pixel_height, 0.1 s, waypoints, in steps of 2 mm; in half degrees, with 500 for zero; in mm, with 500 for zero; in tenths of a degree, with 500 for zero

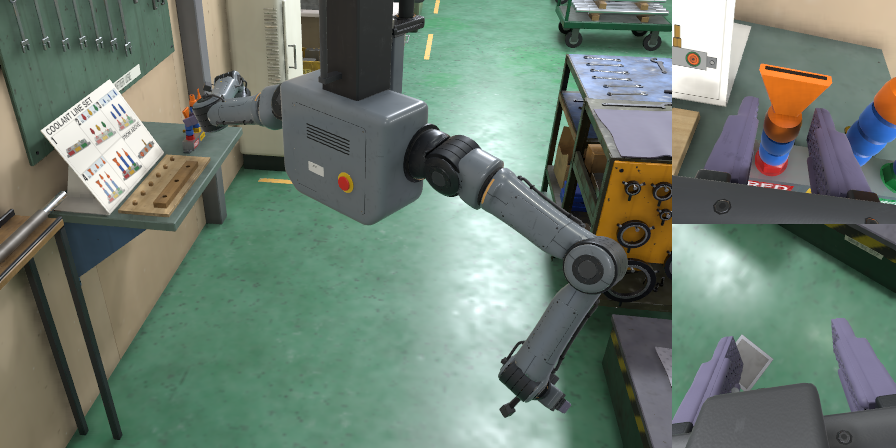R 508 1176 1078, 51 74 43, 60 6 -80, 70. L -518 883 2087, -90 41 15, 16 -1 99, 39. Base. Camera 1791, 0 53 85, 100 1 0

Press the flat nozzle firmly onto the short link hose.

R550395307 L189119452500501500461 B500500500
